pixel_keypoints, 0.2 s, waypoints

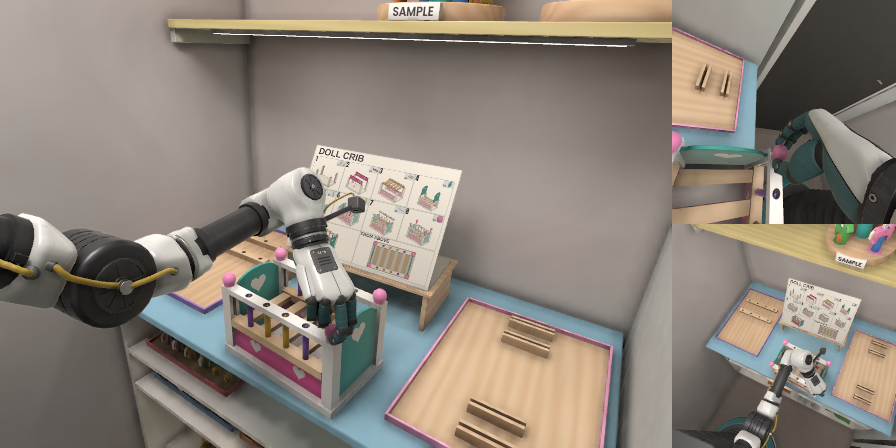R -4 167 670, -3 92 40, 48 36 -80, 19, tips 14 29 124, 24 62 125, 6 62 126, -10 43 56, -22 42 51. Base. Camera 601, 3 -92 -40

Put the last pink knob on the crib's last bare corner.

R498555503485642504506664501t500493500i501508500m500508500r500499502l500499501 B500500500
